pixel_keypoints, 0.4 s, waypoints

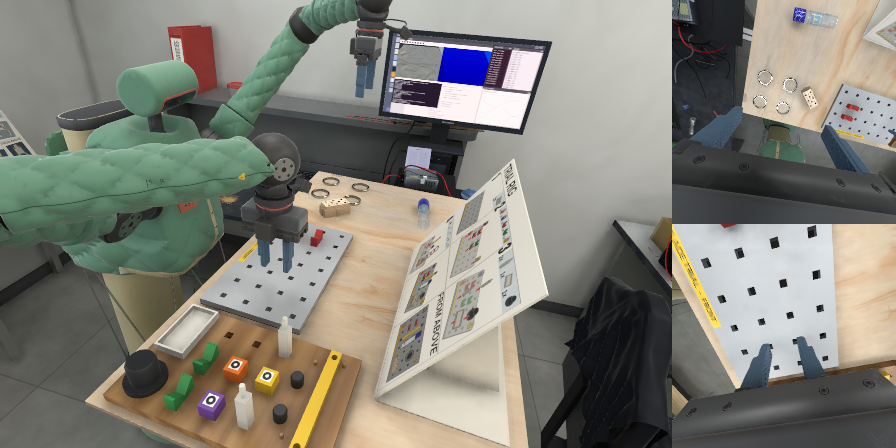R -115 73 696, -6 85 52, 94 22 -24, 36. L 75 -353 938, -7 85 52, -27 49 -83, 110. Base. Camera 1581, 6 -85 -52

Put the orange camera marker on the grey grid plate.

R409543279400628301428642299 L533219500 B500500500
